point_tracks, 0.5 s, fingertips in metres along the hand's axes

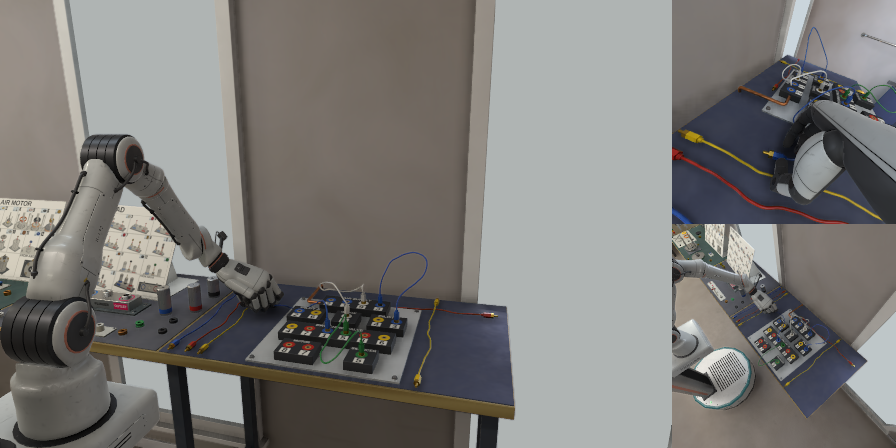R -225 256 1490, 15 83 53, 96 1 -28, 11, tips 25 44 154, 25 90 156, 9 62 105, -14 57 94, -30 56 84. Base. Camera 1477, -2 -97 -26
0: (252.0, 276.5, 1.425)
1: (256.7, 306.6, 1.494)
2: (266.0, 307.2, 1.485)
3 thumb: (0.025, 0.044, 0.154)
4 index: (0.025, 0.090, 0.156)
5 middle: (0.009, 0.062, 0.105)
6 ring: (-0.014, 0.057, 0.094)
7 little: (-0.030, 0.056, 0.084)
base: (0.000, 0.000, 0.000)

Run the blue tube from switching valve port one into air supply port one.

0: (251.7, 277.2, 1.426)
1: (257.4, 307.4, 1.494)
2: (265.3, 307.8, 1.486)
4 index: (0.026, 0.081, 0.156)
7 little: (-0.029, 0.055, 0.085)
